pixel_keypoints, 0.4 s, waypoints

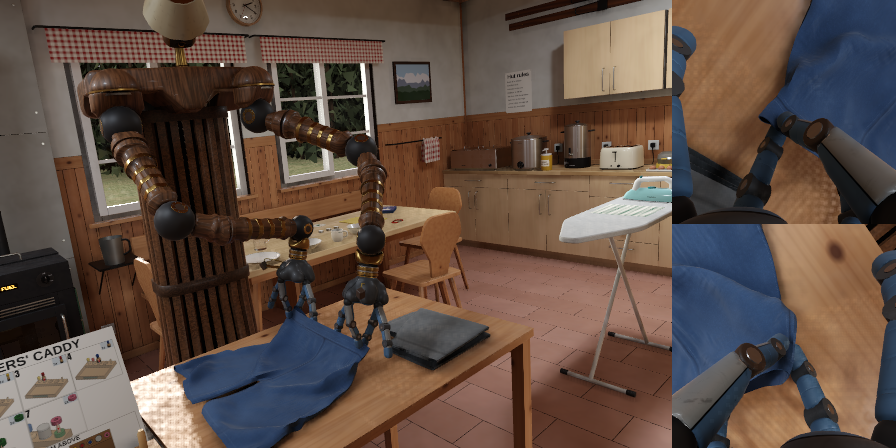R -147 292 1605, -12 99 4, 73 6 69, 0, tips 0 -6 181, 116 0 177, 1 12 183, -116 0 177. L 68 323 1336, -10 99 -3, -82 -10 -57, 0, tips 0 3 180, 116 0 177, -4 -12 184, -116 0 177. Base. Camera 1481, -10 -98 -20

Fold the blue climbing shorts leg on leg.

R474583524464635519471635522t500537472i500500500m499447454r500500500 L544617527534679524539680524t500466474i500500500m504557453r500500500 B500500500
